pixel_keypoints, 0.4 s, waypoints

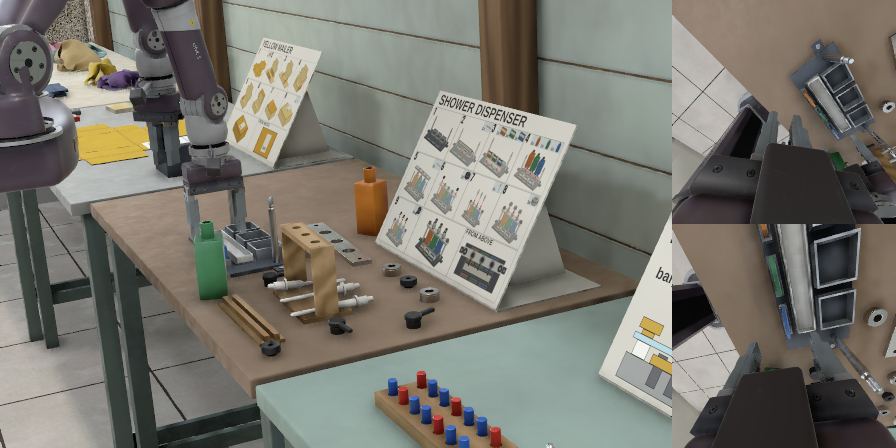R -205 9 1955, 8 96 28, 93 -17 32, 70. L -318 -124 2099, 7 96 28, 89 6 -45, 20. Base. Camera 615, -7 -96 -28

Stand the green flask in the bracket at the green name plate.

R358360420341472428392465415 L324306499340401499322400499 B500500500
